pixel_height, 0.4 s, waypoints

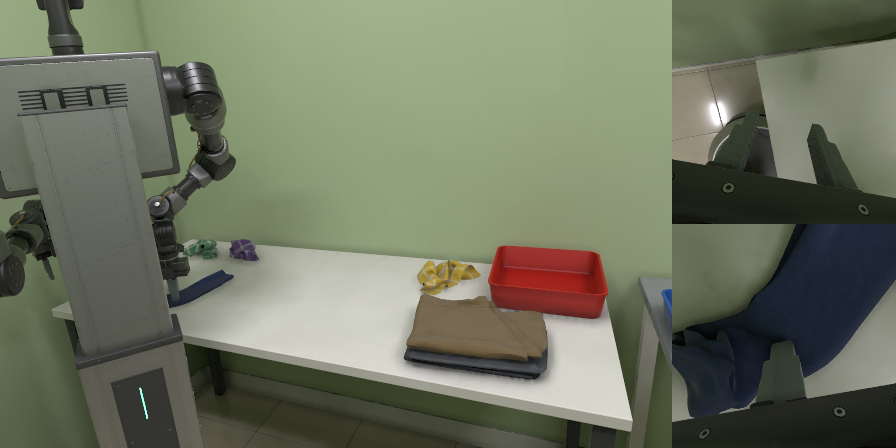R -560 618 1339, 0 100 0, 99 0 11, 0. L -893 504 1333, -8 98 19, 71 -8 70, 50. Base. Camera 636, -2 30 95, 100 8 0

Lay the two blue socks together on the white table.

R162297018 L061271132 B500500500
